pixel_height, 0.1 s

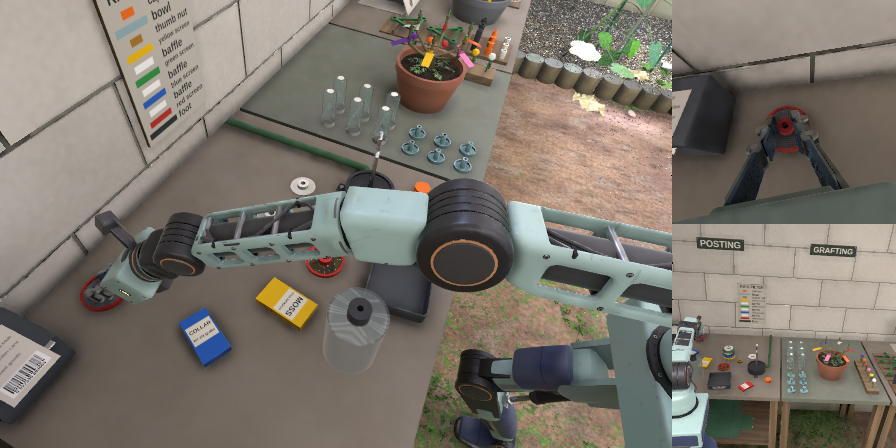R -363 635 349, -70 70 15, 21 0 98, 24. Base. Camera 666, 6 78 63, 100 -8 0

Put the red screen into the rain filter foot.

R097277054500500500490 B500500500
